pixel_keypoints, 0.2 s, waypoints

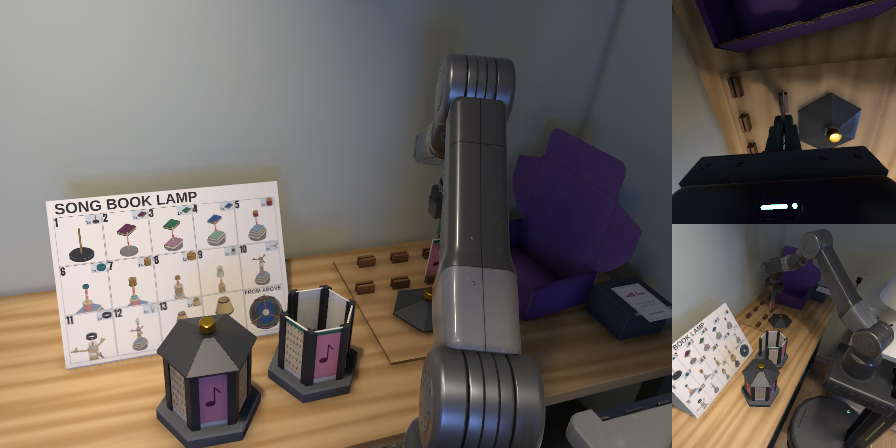R 234 42 1360, -10 84 54, 32 54 -78, 2. Base. Camera 1633, 8 -85 -52

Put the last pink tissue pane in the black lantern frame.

R616448494603514496609524492 B500500500
